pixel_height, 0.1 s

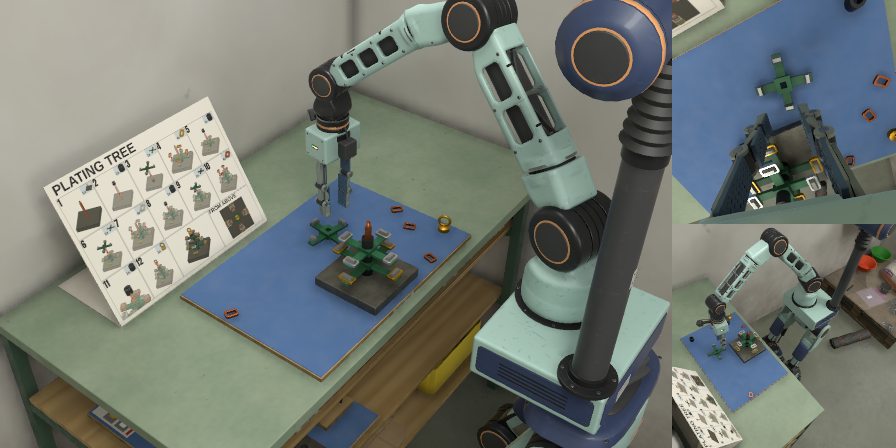R -7 1037 1410, 1 100 -1, 73 0 68, 40. Base. Camera 1156, 0 61 79, 100 0 0

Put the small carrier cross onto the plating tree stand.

R328208084501500501500 B500500500
